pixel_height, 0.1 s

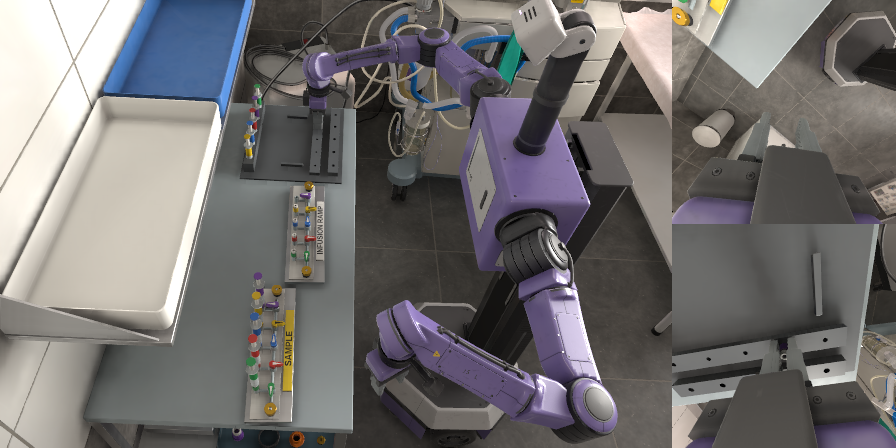R -13 1127 1322, 0 100 0, 3 0 100, 12. L 140 998 423, 0 100 0, 86 0 52, 38. Camera 1159, 3 78 63, 100 -4 0

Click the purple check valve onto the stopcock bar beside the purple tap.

R317119047500500500488 L387379162
